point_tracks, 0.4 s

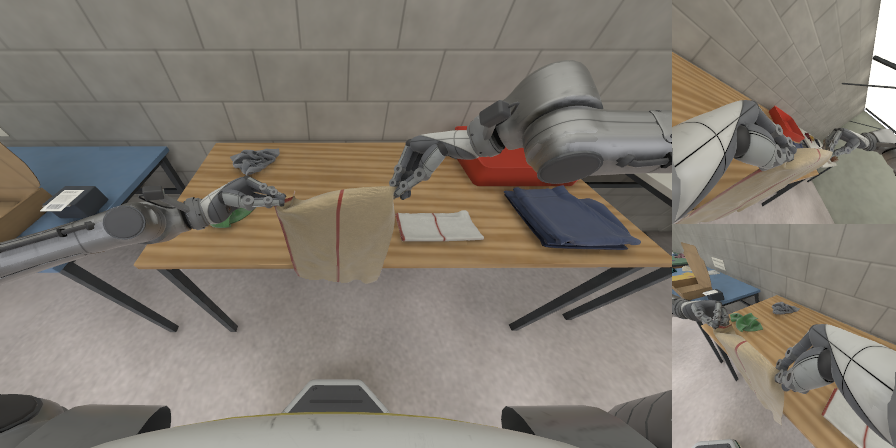R 125 -65 442, -43 76 48, -42 -64 64, 0, tips 19 52 133, 27 59 137, 4 44 132, -11 51 131. L -119 -47 464, 97 22 -9, -23 74 -64, 0, tips 18 -48 134, 27 -55 136, 7 -52 136, -11 -51 131. Base. Head 0 49. Camera 622, 0 -66 -75
0: (438.1, 131.8, 0.385)
1: (401.5, 192.9, 0.436)
2: (395.4, 187.4, 0.449)
3: (0.019, 0.052, 0.133)
4: (0.027, 0.059, 0.137)
5: (0.004, 0.044, 0.132)
6: (-0.011, 0.051, 0.131)
10: (223.7, 188.4, 0.475)
11: (275.5, 203.6, 0.457)
12: (279.3, 197.1, 0.470)
13: (0.018, -0.048, 0.134)
14: (0.027, -0.055, 0.136)
15: (0.007, -0.052, 0.136)
16: (-0.011, -0.051, 0.131)
base: (0.000, 0.000, 0.000)
head: (0.001, 0.848)

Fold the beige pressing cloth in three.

0: (430.3, 153.0, 0.416)
1: (397.5, 207.9, 0.467)
2: (391.8, 202.2, 0.480)
3: (0.023, 0.082, 0.116)
4: (0.019, 0.033, 0.125)
5: (0.006, 0.041, 0.130)
6: (-0.011, 0.052, 0.131)
10: (230.4, 200.7, 0.503)
11: (279.6, 216.9, 0.488)
12: (283.1, 210.4, 0.501)
13: (0.019, -0.063, 0.128)
14: (0.022, -0.042, 0.131)
15: (0.006, -0.046, 0.133)
